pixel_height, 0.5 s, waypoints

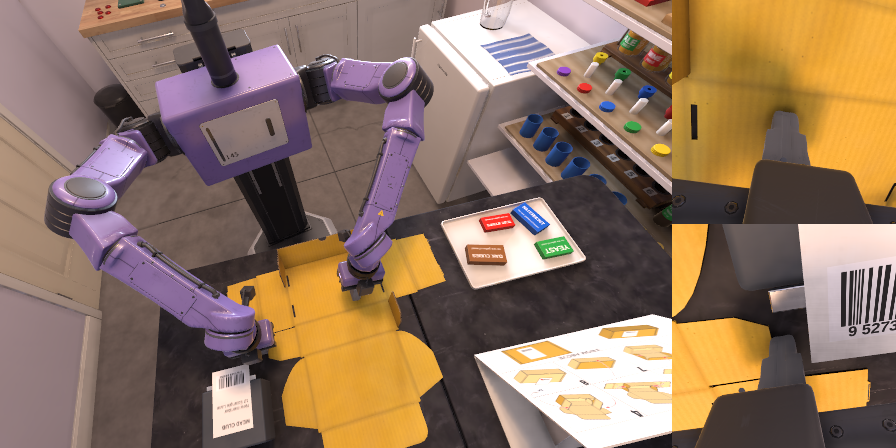R -224 746 124, -1 100 0, -97 -1 -26, 0. L -5 743 247, -14 98 -15, -96 -17 -24, 0. Base. Camera 760, -6 85 52, 100 7 0

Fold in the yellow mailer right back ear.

R263345027500500494501 L354294004500500500500 B500500500
